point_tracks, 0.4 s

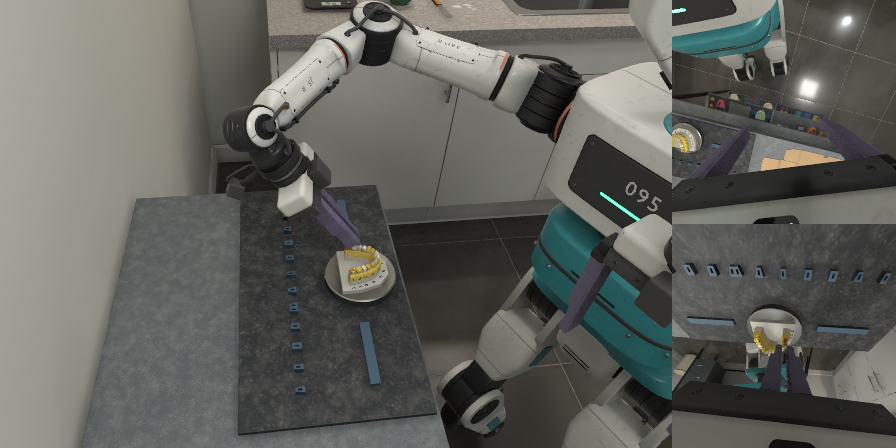R 23 20 885, 55 59 59, -1 -70 71, 9. L 305 153 558, -3 72 70, 51 61 -61, 128. Camera 1584, 3 -72 -70
0: (307.6, 190.2, 0.814)
1: (349.1, 241.1, 0.875)
2: (348.6, 228.9, 0.895)
10: (676.5, 297.1, 0.475)
11: (685.7, 425.5, 0.514)
12: (568.0, 316.7, 0.603)

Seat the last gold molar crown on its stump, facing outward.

0: (307.8, 192.8, 0.819)
1: (348.9, 241.7, 0.882)
2: (348.5, 233.3, 0.897)
10: (676.5, 297.1, 0.475)
11: (685.6, 425.5, 0.513)
12: (568.0, 316.6, 0.603)
